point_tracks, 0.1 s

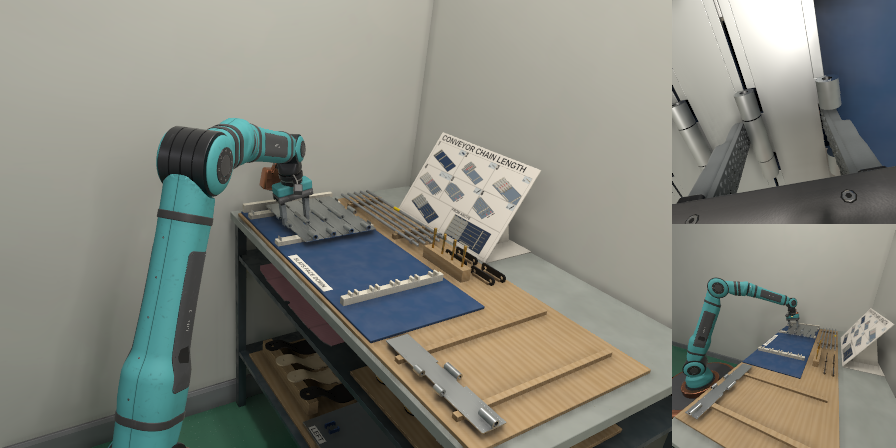R -121 -17 1655, 6 88 48, -86 29 -42, 61. Camera 705, 7 -91 -40
0: (290.8, 181.2, 1.598)
1: (306.7, 213.7, 1.672)
2: (282.7, 221.4, 1.638)

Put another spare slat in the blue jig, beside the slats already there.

0: (290.7, 181.3, 1.598)
1: (308.2, 213.4, 1.675)
2: (280.3, 222.0, 1.635)
